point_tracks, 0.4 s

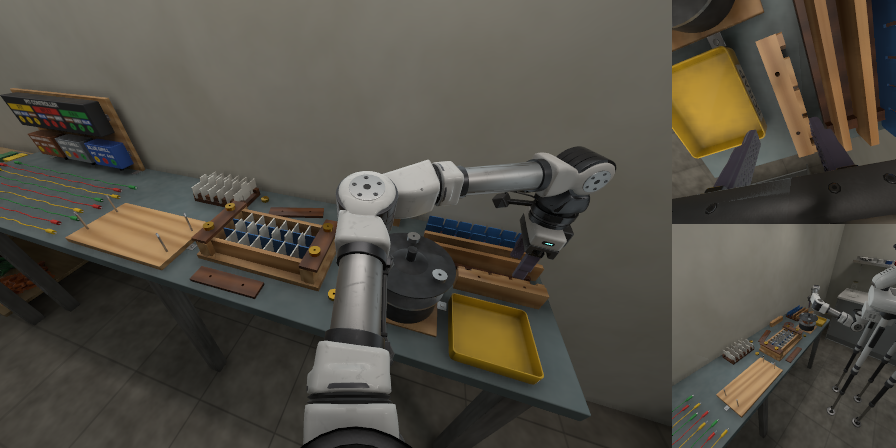R 404 86 563, 0 78 63, 42 -57 71, 56. Base. Camera 1409, 0 -78 -63
0: (545.8, 219.2, 0.487)
1: (519.2, 274.1, 0.536)
2: (516.1, 250.7, 0.590)
base: (0.000, 0.000, 0.000)

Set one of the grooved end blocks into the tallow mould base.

0: (539.9, 218.5, 0.507)
1: (516.2, 271.8, 0.556)
2: (510.2, 248.4, 0.611)
